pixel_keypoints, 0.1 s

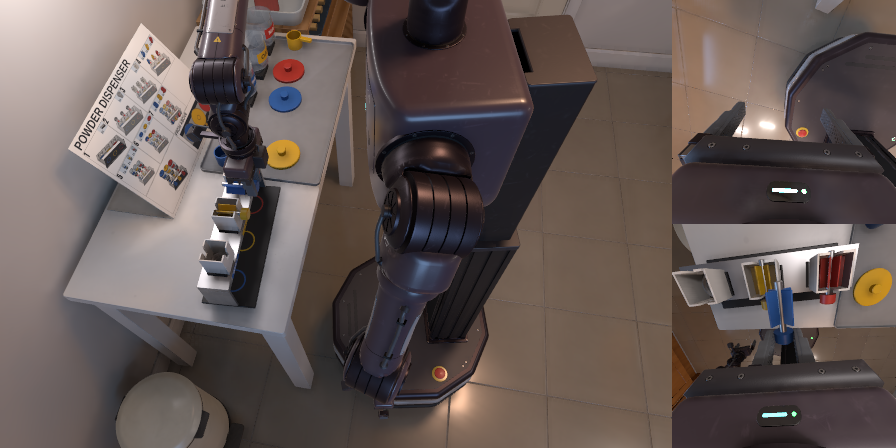R -175 -85 1018, 6 51 86, 14 -85 50, 27. L 121 448 1277, 6 50 87, -2 -87 50, 110. Base. Camera 1807, -6 -50 -87

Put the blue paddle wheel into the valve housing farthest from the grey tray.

R394418479407477486409464474 L545734500 B500500500
